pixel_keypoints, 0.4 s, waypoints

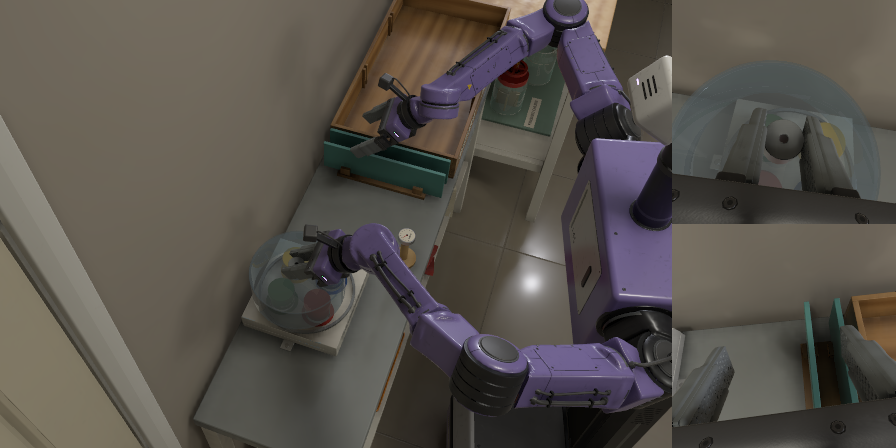R 63 -198 1619, -70 23 68, 27 -79 55, 94. L -80 77 1424, -71 16 68, 34 -77 54, 32. Camera 1395, -1 -58 -82

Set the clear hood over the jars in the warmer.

R569337500 L509547538470546534463570539
